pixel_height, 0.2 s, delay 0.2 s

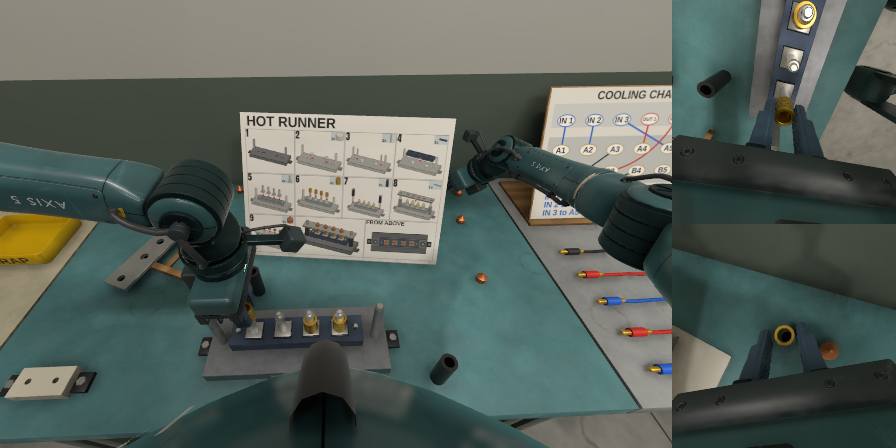R 292 479 610, -32 81 49, 84 0 54, 29. L -133 381 199, 0 100 0, 4 0 -100, 21. Base. Camera 508, 0 71 70, 100 0 0

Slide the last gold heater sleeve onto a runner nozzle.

R442187028500500500471 L249320092500500500479 B500500500
